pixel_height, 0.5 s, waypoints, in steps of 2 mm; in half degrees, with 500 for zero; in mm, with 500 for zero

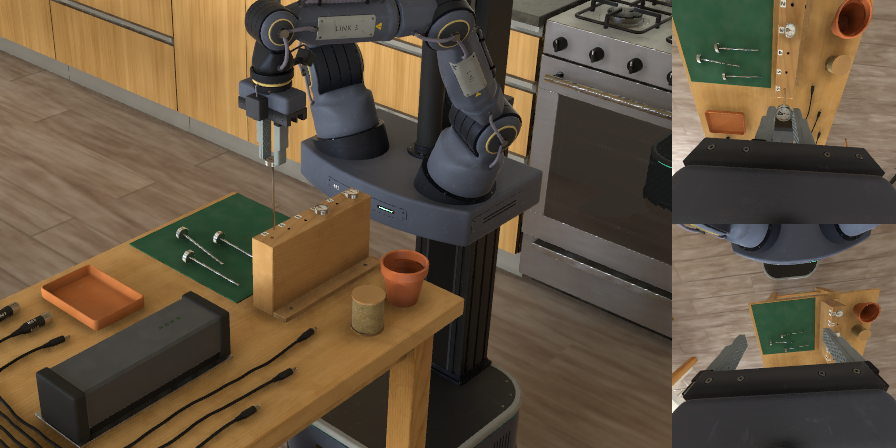R -56 708 1986, 0 100 0, 73 0 -68, 110. L -89 812 1665, 0 100 0, 74 0 -67, 24. Camera 1928, 1 49 87, 100 -2 0

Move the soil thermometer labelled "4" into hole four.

R298027610500500500500 L303137560500500500476
